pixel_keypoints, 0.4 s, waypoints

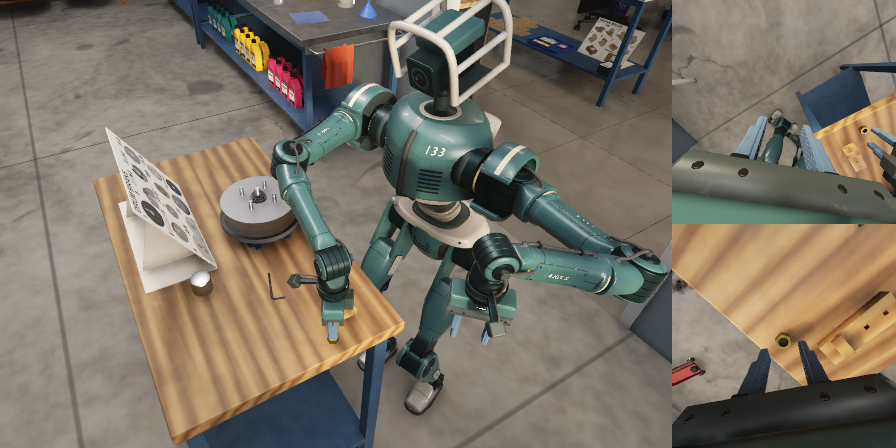R -7 234 1077, -1 74 67, 0 -67 74, 40. L 253 207 883, -1 74 67, -97 -18 19, 46. Base. Camera 947, 1 -75 -67

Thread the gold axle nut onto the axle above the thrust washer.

R495618526496682525495650524 B500500500
